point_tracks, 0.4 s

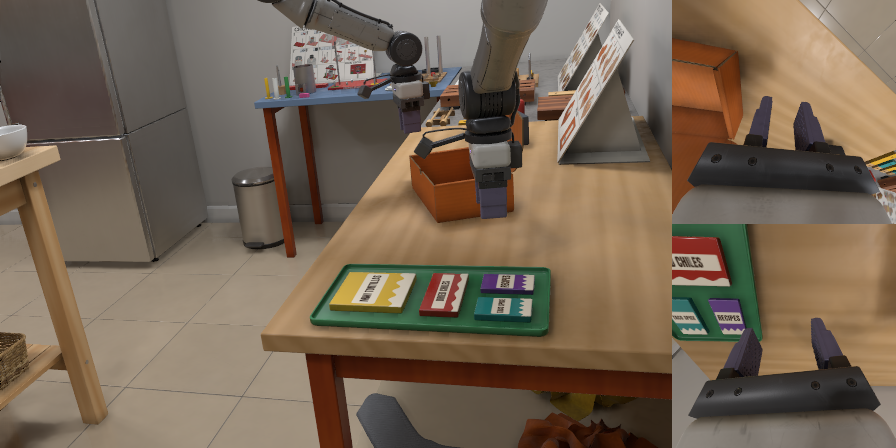R 245 -34 1059, 12 93 35, 10 -36 93, 62. L 170 -225 1532, 13 93 35, -10 -34 94, 30. Base. Camera 469, -12 -93 -35
0: (486.8, 127.1, 1.017)
1: (493.0, 210.3, 1.021)
2: (486.9, 193.2, 1.097)
10: (404.6, 71.7, 1.490)
11: (407.2, 122.4, 1.555)
12: (411.6, 126.8, 1.508)
base: (0.000, 0.000, 0.000)

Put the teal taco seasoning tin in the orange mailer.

0: (496.2, 159.7, 0.909)
1: (498.6, 252.9, 0.913)
2: (499.4, 230.2, 0.987)
10: (404.9, 72.2, 1.490)
11: (407.4, 122.8, 1.555)
12: (411.9, 127.2, 1.508)
